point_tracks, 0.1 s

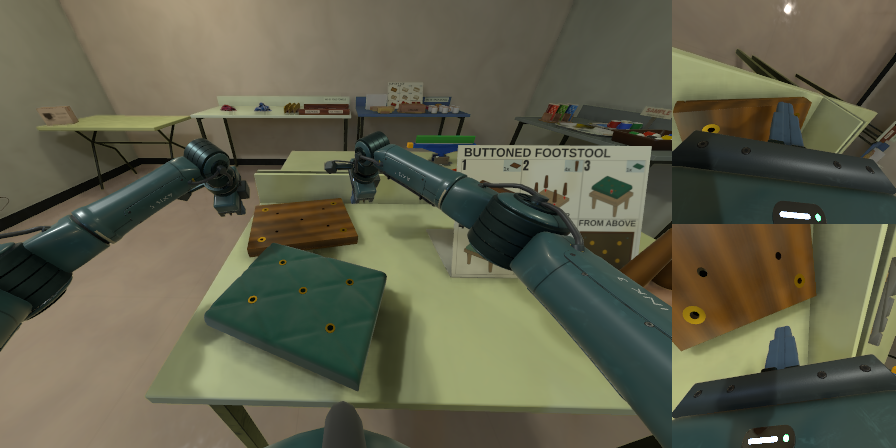R 56 -75 675, -11 42 90, -16 -90 40, 0. L -265 -39 623, -8 42 91, -17 -90 40, 0. Base. Camera 1203, 0 -82 -57
0: (362.5, 173.5, 0.567)
1: (354.4, 201.1, 0.671)
2: (353.1, 195.4, 0.679)
10: (223.7, 184.4, 0.515)
11: (239.8, 205.9, 0.627)
12: (239.8, 212.2, 0.619)
base: (0.000, 0.000, 0.000)

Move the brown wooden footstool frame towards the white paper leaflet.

0: (361.3, 186.9, 0.588)
1: (353.6, 211.7, 0.692)
2: (352.4, 205.9, 0.700)
10: (229.0, 198.7, 0.537)
11: (243.7, 217.0, 0.650)
12: (243.7, 223.2, 0.642)
